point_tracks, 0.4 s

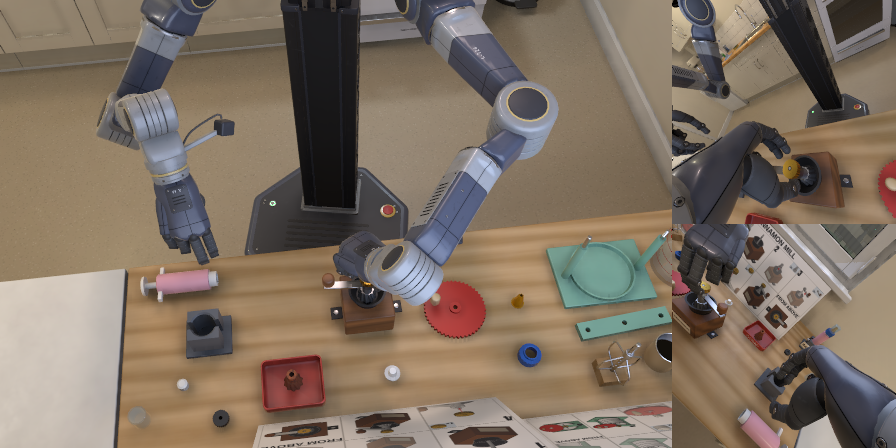R -224 30 1079, 2 52 86, 32 81 -49, 33, tips 15 23 124, 24 70 125, 7 70 125, -10 40 66, -21 39 60. L 55 85 1087, 2 51 86, 55 71 -44, 38, tips 16 -20 124, 24 -73 125, 6 -74 125, -10 -42 60, -22 -40 54. Base. Camera 1929, -2 -52 -85
0: (188.0, 202.1, 0.976)
1: (200.0, 227.9, 1.092)
2: (206.8, 253.4, 1.066)
3: (0.015, 0.023, 0.124)
4: (0.024, 0.070, 0.125)
5: (0.007, 0.070, 0.125)
6: (-0.010, 0.040, 0.066)
7: (-0.021, 0.039, 0.060)
10: (368.8, 237.9, 0.985)
11: (376.7, 285.4, 1.075)
12: (357.3, 259.9, 1.100)
13: (0.016, -0.020, 0.124)
14: (0.024, -0.073, 0.125)
15: (0.006, -0.074, 0.125)
16: (-0.010, -0.042, 0.060)
17: (-0.022, -0.040, 0.054)
base: (0.000, 0.000, 0.000)

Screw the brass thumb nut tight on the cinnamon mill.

0: (188.4, 201.8, 0.976)
1: (200.4, 227.7, 1.091)
2: (207.2, 253.1, 1.066)
4: (0.024, 0.071, 0.125)
10: (370.1, 231.3, 0.966)
11: (384.0, 274.4, 1.062)
12: (352.3, 259.7, 1.077)
13: (0.016, -0.019, 0.124)
14: (0.024, -0.074, 0.126)
16: (-0.010, -0.041, 0.064)
17: (-0.022, -0.040, 0.058)
